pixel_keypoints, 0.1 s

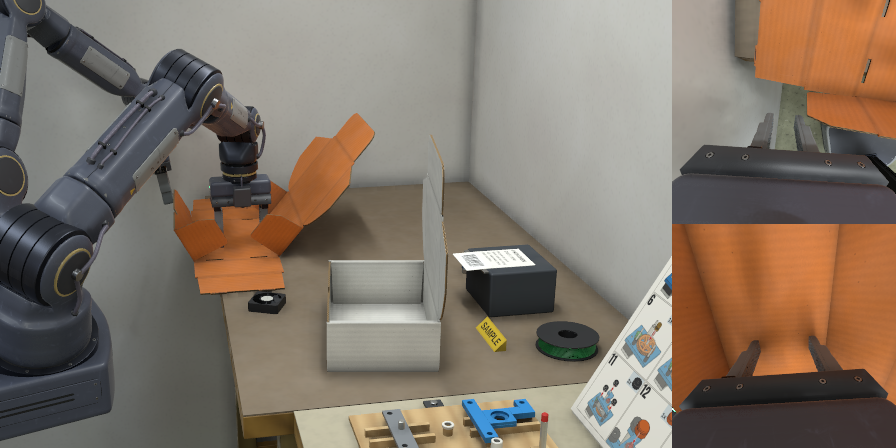R -180 28 1767, 0 95 32, 98 -7 19, 70. L -361 -63 1975, 14 89 44, 22 41 -89, 30. Base. Camera 1459, 0 -95 -32

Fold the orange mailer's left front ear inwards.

R403437501380529501430524502 L318383499329469488329460490 B500500500
